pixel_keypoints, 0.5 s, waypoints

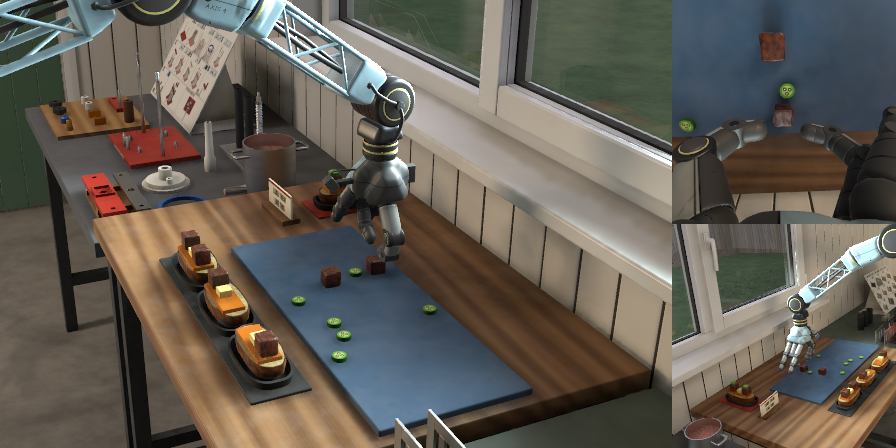R 72 42 1692, -1 90 43, -34 -41 85, 41, tips 0 -33 158, 30 124 157, 0 31 160, -30 119 162. Base. Camera 800, 0 -91 -42

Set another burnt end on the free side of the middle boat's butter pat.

R541462507544564508533544505t500502500i500500501m500500500r500506494 B500500500
